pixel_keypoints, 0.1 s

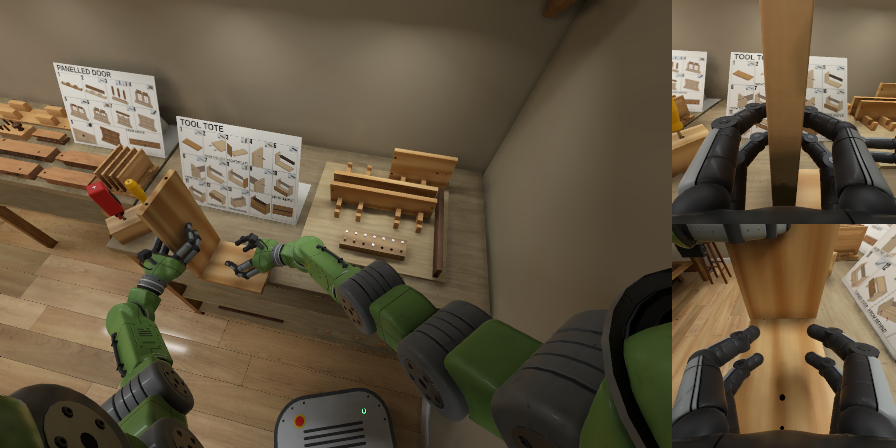R -290 96 910, -88 7 48, 23 -81 54, 52, tips 18 -34 147, 18 34 146, -18 34 147, -18 -34 146. L -408 16 834, 24 -81 54, 97 19 -15, 9, tips 19 12 146, 18 -13 146, -18 -12 146, -18 13 146. Base. Camera 1669, 0 -55 -83

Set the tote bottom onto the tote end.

R433545500398560502406533497t500500500i500500500m500501500r500500500 L327565502354509502348507501t500465476i500547463m500546463r500453464 B500500500
